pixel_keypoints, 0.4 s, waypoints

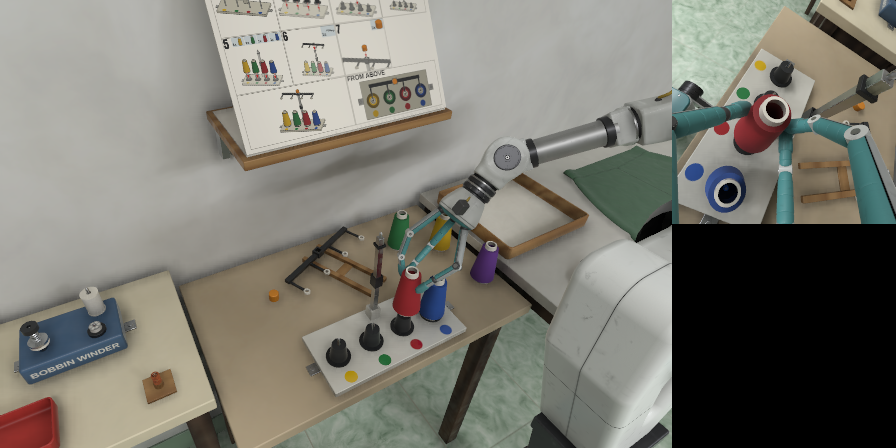R 141 100 880, -61 77 20, -48 -56 67, 24, tips 0 -44 199, 4 3 198, -4 4 198. Camera 787, 2 -78 -63

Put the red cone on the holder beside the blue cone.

R604526526574604523559578528t500520496i476486488m524485487
